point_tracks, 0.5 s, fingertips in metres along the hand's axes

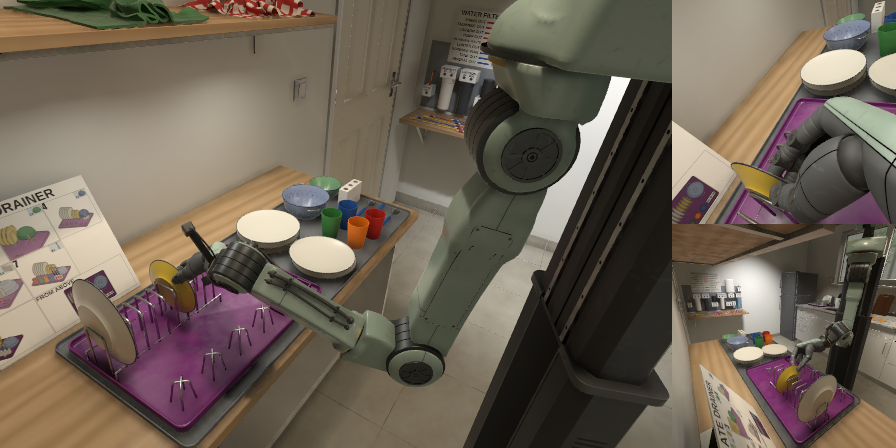R -327 108 880, -83 40 38, 26 -32 91, 0, tips 17 44 147, 30 62 149, 8 61 149, -14 52 67. Base. Camera 726, 9 -85 -52
0: (222.4, 252.8, 0.834)
1: (178.3, 275.9, 0.871)
2: (183.9, 271.8, 0.889)
3 thumb: (0.017, 0.044, 0.147)
4 index: (0.030, 0.062, 0.149)
5 middle: (0.008, 0.061, 0.149)
6 ring: (-0.014, 0.052, 0.067)
base: (0.000, 0.000, 0.000)

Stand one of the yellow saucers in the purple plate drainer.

0: (221.3, 253.1, 0.836)
1: (176.9, 277.1, 0.870)
2: (183.7, 272.1, 0.892)
3 thumb: (0.017, 0.041, 0.148)
4 index: (0.030, 0.065, 0.149)
5 middle: (0.008, 0.065, 0.149)
